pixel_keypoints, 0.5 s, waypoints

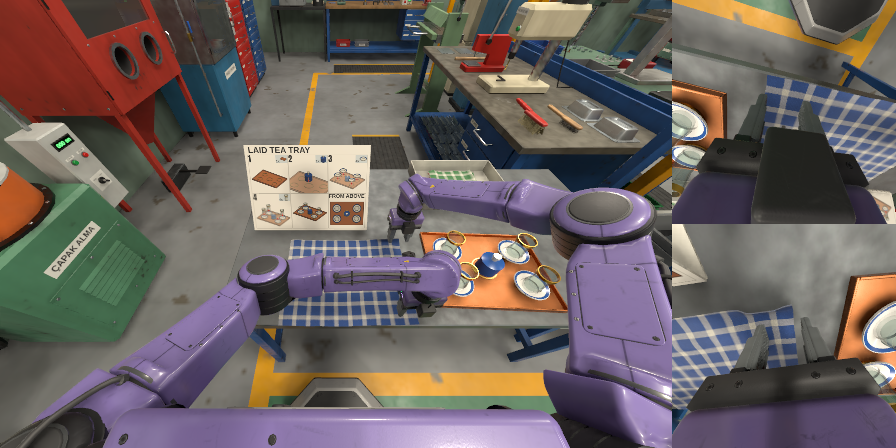R 212 46 761, 0 64 77, 100 -4 4, 47. L 202 230 604, 0 64 77, -100 4 -4, 47. Base. Head 0 50. Camera 1463, 0 -64 -77

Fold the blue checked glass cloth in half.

R566496542549529538567529536 L589611552564637546587637542 B500500500
